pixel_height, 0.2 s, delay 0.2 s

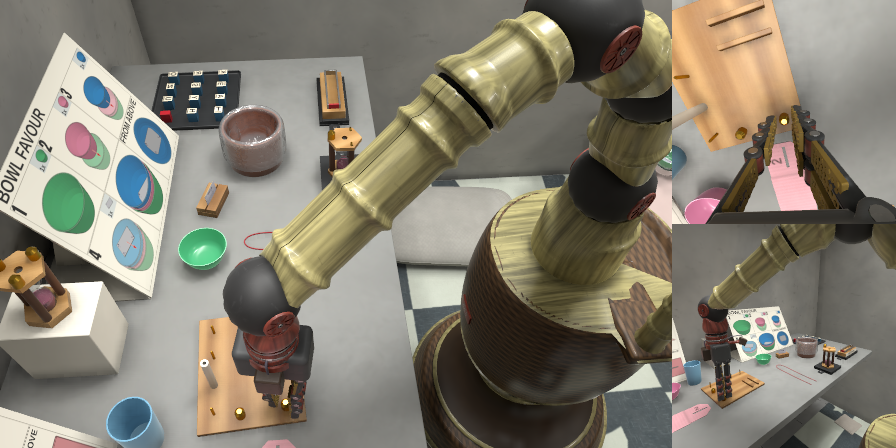R -78 758 302, 0 100 0, 99 0 -11, 20. Camera 801, 0 77 64, 100 0 0

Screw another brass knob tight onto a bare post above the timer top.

R284399032500500500500
